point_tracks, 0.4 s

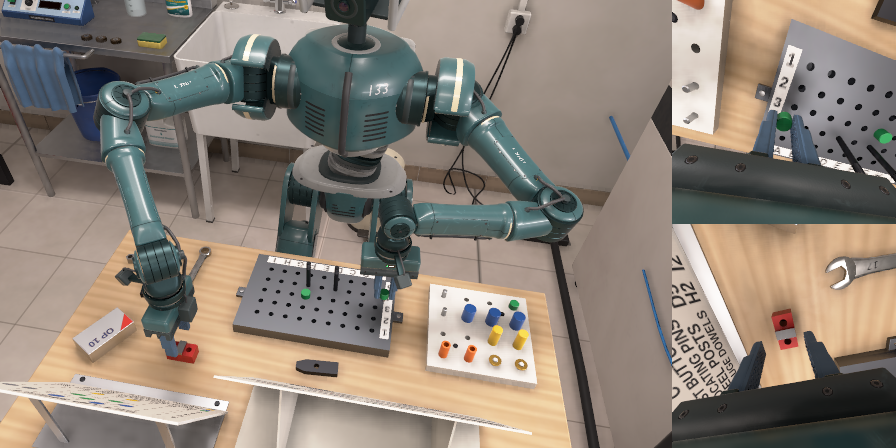R -297 213 964, -5 73 68, 16 -67 73, 49. L 100 140 1056, -4 73 69, -100 -8 3, 18. Base. Camera 874, 5 -73 -68
0: (165.8, 295.7, 0.882)
1: (169.4, 351.9, 0.939)
2: (183.8, 321.3, 0.989)
10: (390.4, 251.0, 0.974)
11: (374.2, 290.3, 1.057)
12: (392.9, 291.9, 1.056)
base: (0.000, 0.000, 0.000)

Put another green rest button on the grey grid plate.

0: (165.7, 295.8, 0.882)
1: (169.4, 352.0, 0.939)
2: (183.8, 321.3, 0.989)
10: (338.5, 254.0, 0.967)
11: (330.7, 293.8, 1.050)
12: (340.4, 295.0, 1.048)
